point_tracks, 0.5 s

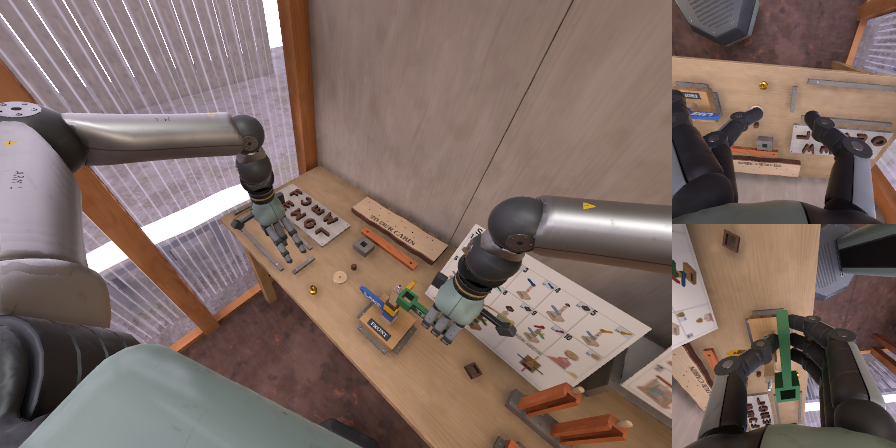R 232 222 561, -7 73 68, -69 45 -56, 6, tips 0 -13 144, 23 12 146, 0 11 146, -23 11 146. L -175 38 724, 3 71 71, -70 -49 52, 48, tips 0 34 145, 23 -102 129, 0 -32 147, -23 -102 129. Base. Camera 834, 0 -69 -73
0: (462.0, 293.9, 0.479)
1: (442.6, 319.3, 0.568)
2: (437.1, 327.3, 0.554)
3: (0.000, -0.013, 0.144)
4: (0.023, 0.012, 0.146)
5: (0.000, 0.011, 0.146)
6: (-0.023, 0.011, 0.146)
10: (264.3, 204.5, 0.640)
11: (267.0, 230.3, 0.742)
12: (280.7, 242.8, 0.707)
13: (0.000, 0.034, 0.145)
14: (0.023, -0.102, 0.129)
15: (0.000, -0.032, 0.147)
16: (-0.023, -0.102, 0.129)
base: (0.000, 0.000, 0.000)

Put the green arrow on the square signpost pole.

0: (454.5, 274.3, 0.512)
1: (436.8, 302.2, 0.598)
2: (432.7, 307.6, 0.587)
3: (0.000, 0.009, 0.132)
4: (0.023, 0.000, 0.141)
5: (0.000, -0.001, 0.141)
6: (-0.023, -0.001, 0.141)
10: (264.4, 204.4, 0.640)
11: (267.0, 230.2, 0.743)
12: (280.8, 242.7, 0.707)
14: (0.023, -0.102, 0.130)
